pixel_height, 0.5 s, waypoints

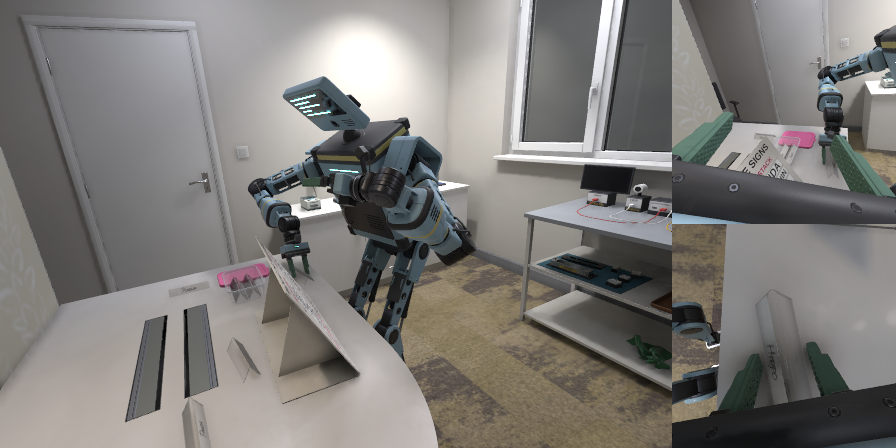R -189 561 1213, 17 89 -43, -80 -13 -59, 51. L -46 157 872, -72 7 69, 66 39 65, 110. Base. Camera 580, -2 29 96, 100 8 0

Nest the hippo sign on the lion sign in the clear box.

R300274014500501502491 L322186423 B500500500
